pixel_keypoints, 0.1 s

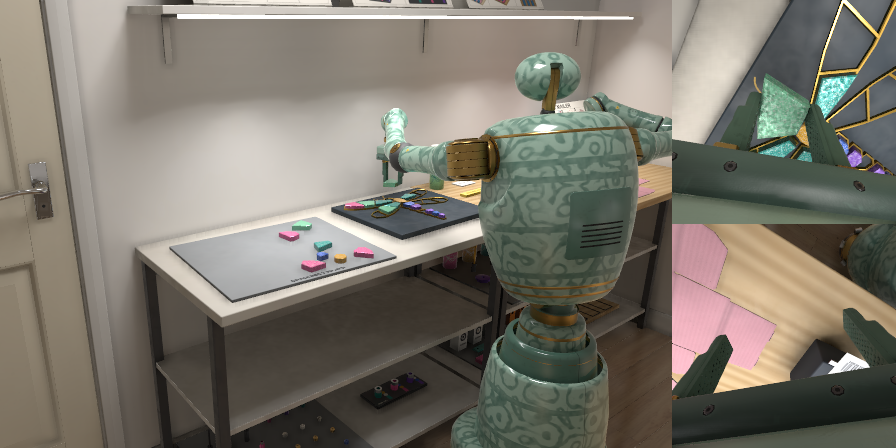R 856 -188 2056, 0 94 33, -20 32 -93, 110. L 202 -156 2156, 1 94 33, 87 16 -47, 45. Base. Camera 638, 0 -95 -32

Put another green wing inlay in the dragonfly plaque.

R756363500747409500755423500 L557383500563434501549431499 B498463492
